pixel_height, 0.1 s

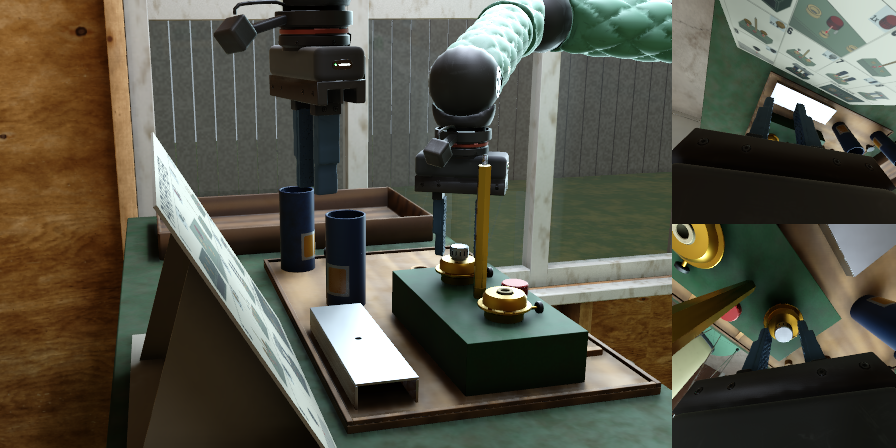R 156 274 963, 0 100 -1, -96 0 27, 38. L -19 137 721, 0 100 0, -44 0 90, 29. Camera 388, 0 24 97, 100 1 0

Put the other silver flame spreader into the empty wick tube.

R459242119500500500500 L316176252
